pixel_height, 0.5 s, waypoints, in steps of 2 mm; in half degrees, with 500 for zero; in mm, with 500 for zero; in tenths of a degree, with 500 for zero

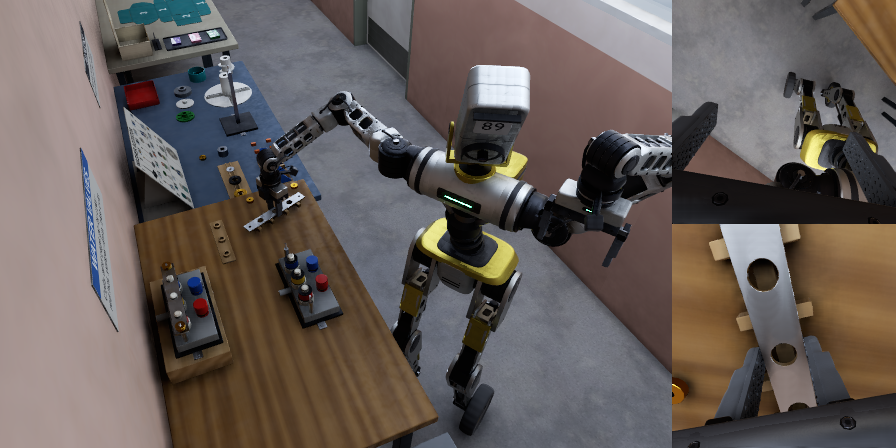R -240 1210 1320, -1 100 0, 69 0 -72, 36. L 424 716 668, 0 100 0, -80 0 59, 110. Base. Camera 2097, -2 70 72, 100 3 0

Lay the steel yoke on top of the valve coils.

R274203467500491500490
